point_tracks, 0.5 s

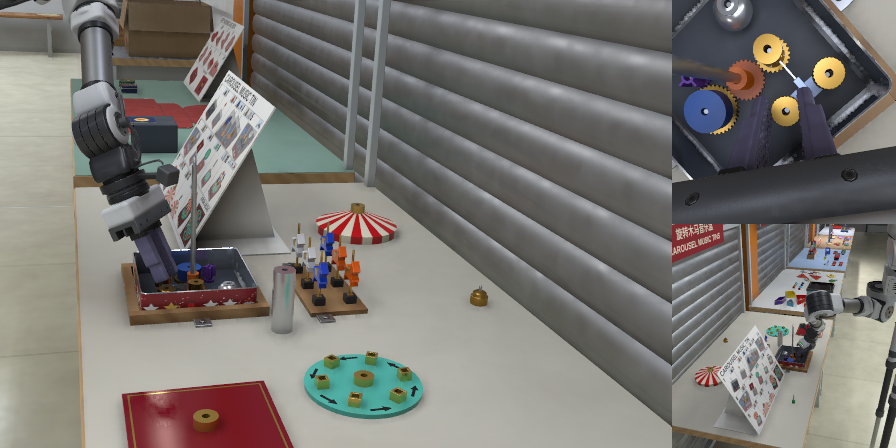R -258 69 1207, 37 91 20, -21 29 -93, 22. Base. Camera 509, 7 -95 -31
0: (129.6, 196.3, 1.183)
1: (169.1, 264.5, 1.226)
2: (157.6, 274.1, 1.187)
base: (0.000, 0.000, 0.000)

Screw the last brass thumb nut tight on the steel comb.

0: (142.3, 192.3, 1.209)
1: (168.8, 267.7, 1.214)
2: (157.6, 270.6, 1.200)
